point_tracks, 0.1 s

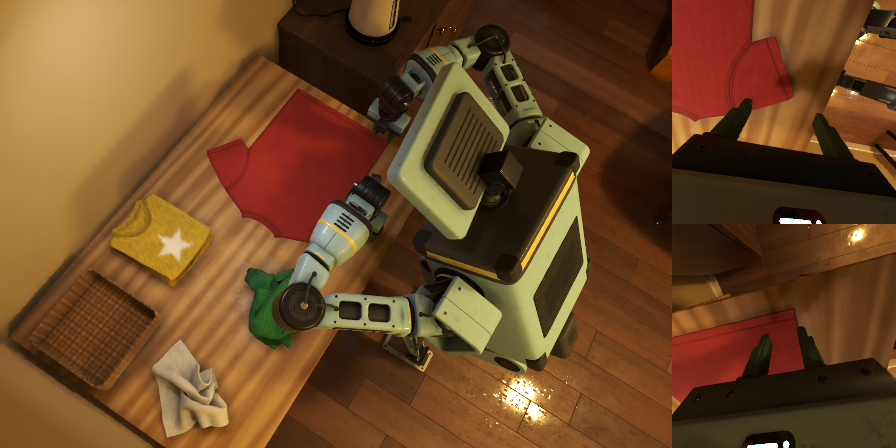R 136 -260 1589, -9 37 92, 84 53 -13, 36. L 57 12 1425, -11 37 92, 84 53 -11, 85. Base. Camera 1412, 10 -37 -92
0: (388.8, 111.8, 1.478)
1: (373.1, 129.9, 1.593)
2: (389.3, 139.6, 1.586)
10: (363.8, 209.6, 1.314)
11: (373.7, 238.0, 1.419)
12: (340.0, 217.0, 1.431)
base: (0.000, 0.000, 0.000)

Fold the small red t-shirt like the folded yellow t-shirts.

0: (388.3, 113.5, 1.486)
1: (372.7, 131.3, 1.600)
2: (388.8, 141.0, 1.593)
10: (361.9, 213.4, 1.336)
11: (370.1, 239.8, 1.441)
12: (340.8, 221.6, 1.452)
